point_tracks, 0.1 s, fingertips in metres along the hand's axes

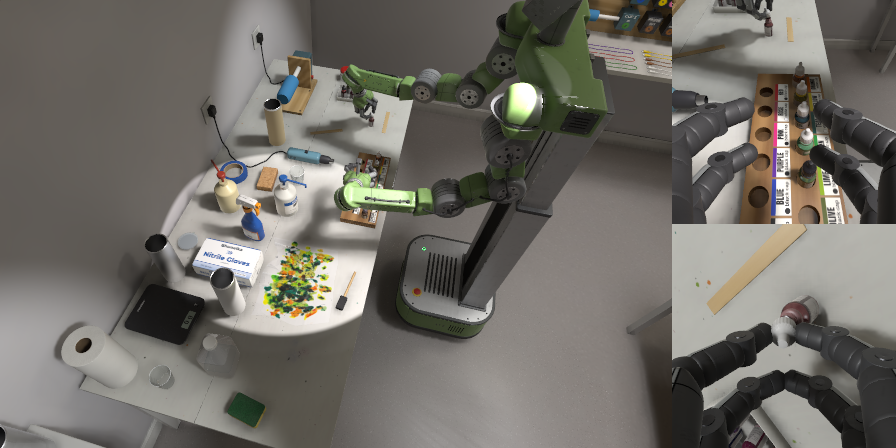R 147 -512 1897, 30 31 90, -68 73 -2, 12, tips 19 -13 146, 18 14 146, -18 6 143, -18 -6 143. L 95 -191 1531, 22 -43 88, 97 21 -13, 40, tips 19 27 147, 18 -28 147, -18 -27 147, -18 28 147. Base. Camera 1328, 1 -58 -82
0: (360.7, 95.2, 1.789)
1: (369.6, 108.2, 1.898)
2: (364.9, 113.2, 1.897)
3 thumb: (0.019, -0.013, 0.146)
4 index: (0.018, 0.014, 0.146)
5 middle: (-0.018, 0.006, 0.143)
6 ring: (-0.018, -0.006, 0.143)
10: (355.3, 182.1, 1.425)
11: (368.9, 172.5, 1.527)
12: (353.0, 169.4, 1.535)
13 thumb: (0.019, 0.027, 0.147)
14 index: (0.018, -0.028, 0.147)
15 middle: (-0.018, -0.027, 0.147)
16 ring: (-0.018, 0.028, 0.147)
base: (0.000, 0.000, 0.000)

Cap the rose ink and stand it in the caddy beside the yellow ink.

0: (360.0, 98.0, 1.798)
1: (368.5, 111.0, 1.906)
2: (365.6, 114.2, 1.906)
3 thumb: (0.019, -0.001, 0.141)
4 index: (0.018, -0.003, 0.139)
5 middle: (-0.018, -0.003, 0.139)
6 ring: (-0.018, 0.003, 0.139)
10: (355.4, 182.1, 1.426)
11: (369.0, 172.5, 1.527)
12: (353.1, 169.4, 1.535)
16 ring: (-0.018, 0.027, 0.147)
